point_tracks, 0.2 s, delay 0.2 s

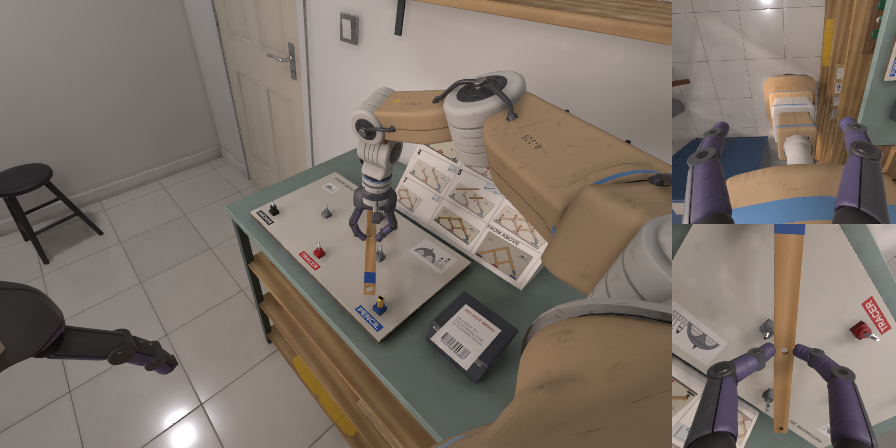R 84 29 784, 0 73 68, -99 -7 7, 18, tips 0 -17 145, 0 17 146. L -209 153 256, 0 75 67, 76 -43 48, 126, tips 0 75 146, 0 -74 147. Base. Head -40 42. Camera 637, 0 -74 -67
0: (374.3, 195.0, 0.703)
1: (378.4, 235.7, 0.783)
2: (362.2, 234.6, 0.786)
3: (0.000, -0.017, 0.145)
4: (0.000, 0.017, 0.146)
10: (-59.1, 342.9, 0.176)
11: (160.4, 361.4, 0.291)
12: (-62.2, 499.7, 0.221)
13: (0.000, 0.075, 0.146)
14: (0.000, -0.074, 0.147)
base: (0.000, 0.000, 0.000)
head: (-0.700, 0.735)

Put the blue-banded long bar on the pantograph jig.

0: (385.9, 200.5, 0.702)
1: (385.7, 240.4, 0.783)
2: (375.7, 239.6, 0.784)
3: (0.000, -0.004, 0.139)
4: (0.000, -0.004, 0.137)
10: (-58.1, 342.9, 0.176)
11: (161.1, 361.3, 0.291)
12: (-61.4, 499.8, 0.221)
head: (-0.698, 0.735)
